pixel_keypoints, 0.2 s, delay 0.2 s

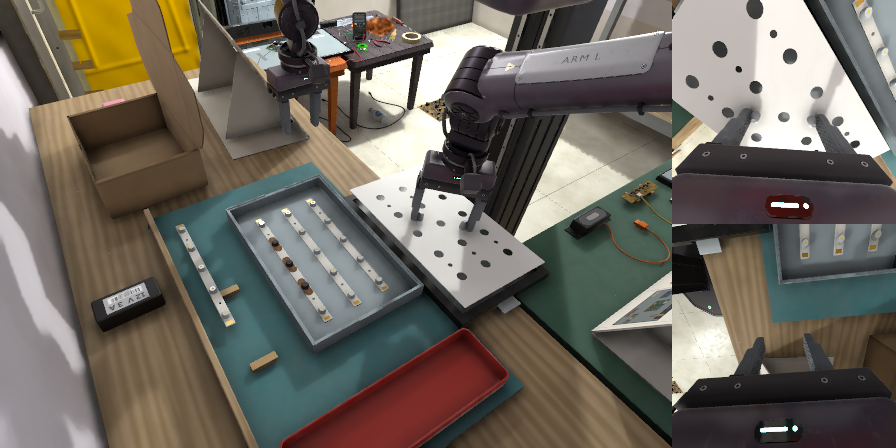R -71 -203 865, -2 70 71, -85 36 -38, 52. L 191 -11 766, -7 72 69, -97 -20 11, 89. Base. Camera 593, 2 -70 -71

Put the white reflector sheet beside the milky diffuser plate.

R462264500 L620423523576493520629511522 B500500500
